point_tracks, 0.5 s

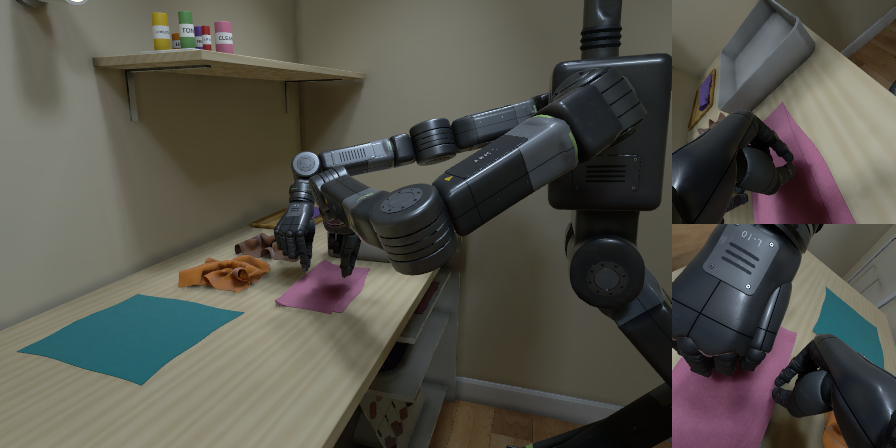R -69 89 1095, 12 97 22, -35 25 -90, 0, tips 15 38 124, 17 54 126, 7 44 69, -10 41 61, -21 40 55. L 24 100 1065, -9 96 26, -33 22 -92, 0, tips 14 -38 124, 18 -55 126, 6 -44 69, -10 -41 61, -22 -40 56. Base. Camera 1191, -2 -97 -24
0: (297.1, 210.4, 1.069)
1: (306.0, 261.4, 1.104)
2: (302.4, 264.3, 1.086)
3: (0.015, 0.038, 0.124)
4: (0.017, 0.054, 0.126)
5: (0.007, 0.044, 0.069)
6: (-0.010, 0.041, 0.061)
7: (-0.021, 0.040, 0.055)
10: (351.3, 215.6, 1.034)
11: (344.6, 270.5, 1.056)
12: (347.4, 267.7, 1.075)
13: (0.014, -0.038, 0.124)
14: (0.018, -0.055, 0.126)
15: (0.006, -0.044, 0.069)
16: (-0.010, -0.041, 0.061)
17: (-0.022, -0.040, 0.056)
base: (0.000, 0.000, 0.000)

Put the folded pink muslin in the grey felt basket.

0: (299.2, 212.7, 1.067)
1: (309.0, 261.4, 1.119)
2: (299.2, 269.1, 1.071)
3: (0.015, 0.013, 0.124)
4: (0.015, 0.080, 0.125)
5: (0.006, 0.044, 0.074)
6: (-0.010, 0.040, 0.066)
7: (-0.022, 0.039, 0.059)
10: (354.1, 217.9, 1.033)
11: (342.3, 274.7, 1.041)
12: (349.8, 267.2, 1.090)
13: (0.014, -0.014, 0.124)
14: (0.015, -0.081, 0.126)
15: (0.006, -0.043, 0.074)
16: (-0.010, -0.040, 0.066)
17: (-0.022, -0.040, 0.059)
